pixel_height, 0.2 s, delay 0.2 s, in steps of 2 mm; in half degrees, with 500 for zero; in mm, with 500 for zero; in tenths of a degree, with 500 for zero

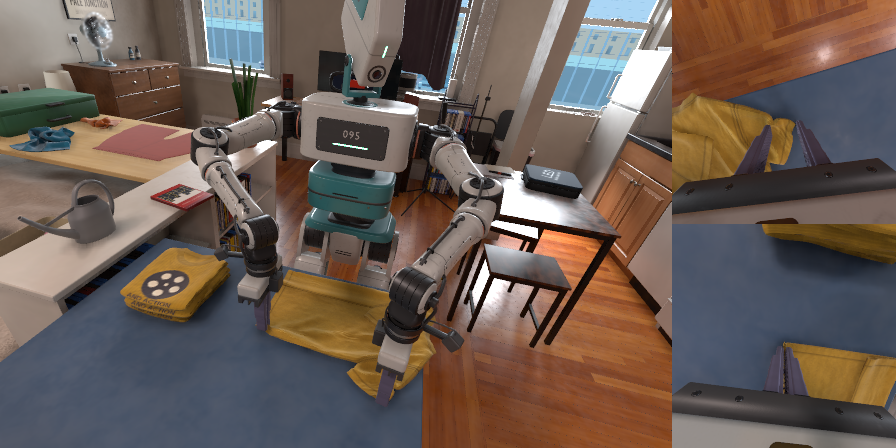R -121 623 559, 0 100 0, 24 0 97, 3. L 155 612 403, 0 100 0, -38 0 -93, 46. Base. Camera 1442, 4 51 86, 100 -9 0

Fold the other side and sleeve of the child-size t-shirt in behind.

R262322409500500500498 L388382424500527500500 B500500500
